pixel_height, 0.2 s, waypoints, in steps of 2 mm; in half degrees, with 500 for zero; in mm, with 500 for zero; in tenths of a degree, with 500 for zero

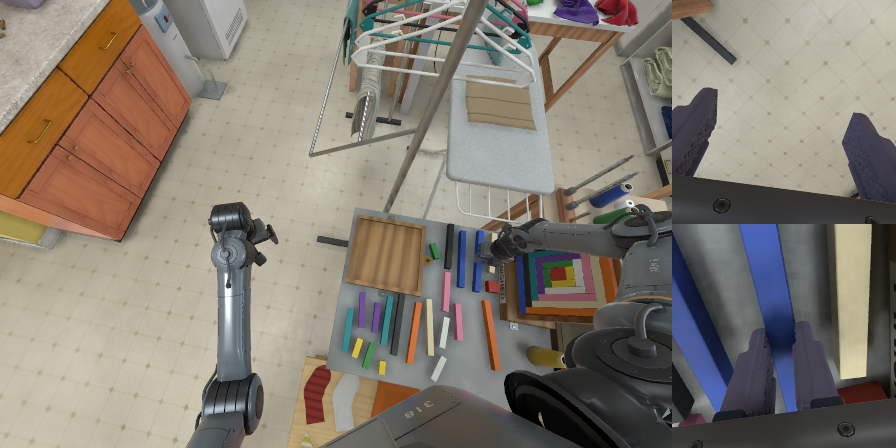R 540 951 229, 0 100 0, 97 0 -25, 18. L -230 735 216, 0 100 0, -91 0 -41, 94. Base. Camera 1863, 0 93 36, 100 0 0

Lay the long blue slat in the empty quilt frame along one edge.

R480258458500500500482 L257245564 B500500500
